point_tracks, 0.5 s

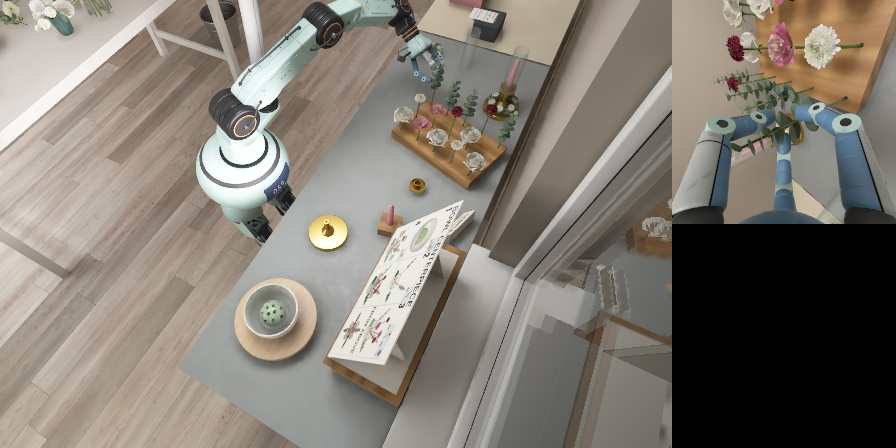R 358 -539 1484, 58 79 22, 4 -30 95, 29, tips 0 -20 145, 23 10 146, -20 11 146. Base. Camera 1236, -7 -50 -87
0: (416.5, 44.3, 1.458)
1: (435.5, 73.3, 1.461)
2: (433.0, 74.0, 1.508)
3: (0.000, -0.020, 0.145)
4: (0.023, 0.010, 0.146)
5: (-0.020, 0.011, 0.146)
base: (0.000, 0.000, 0.000)

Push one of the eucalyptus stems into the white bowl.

0: (420.6, 24.8, 1.358)
1: (437.3, 58.5, 1.384)
2: (435.6, 58.0, 1.414)
3: (0.000, -0.015, 0.144)
4: (0.012, 0.006, 0.143)
5: (-0.012, 0.007, 0.143)
